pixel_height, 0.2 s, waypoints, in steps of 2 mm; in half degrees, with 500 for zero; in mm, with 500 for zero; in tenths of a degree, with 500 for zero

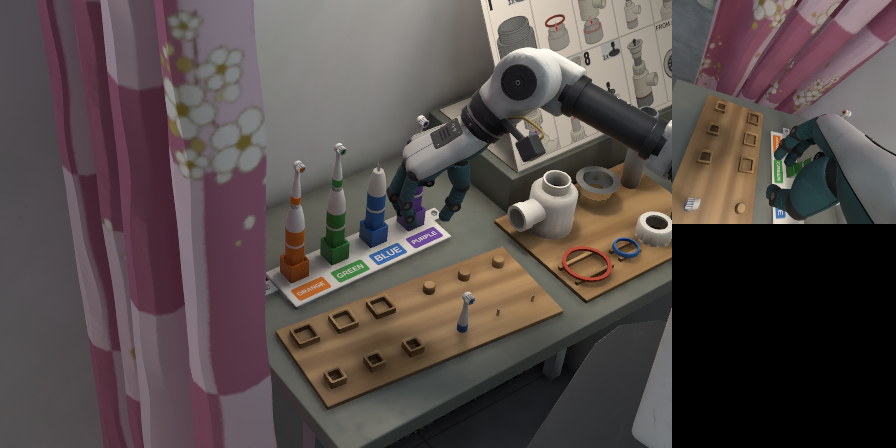R 156 953 1109, -1 100 1, -99 -1 -15, 28, tips 15 25 124, 24 68 125, 6 69 125, -10 40 66, -21 39 59. Base. Camera 1930, 2 66 75, 100 -4 0

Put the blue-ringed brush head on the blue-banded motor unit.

R453247471499503499501t500500500i500501500m501501500r500500499l500500500 B501501500
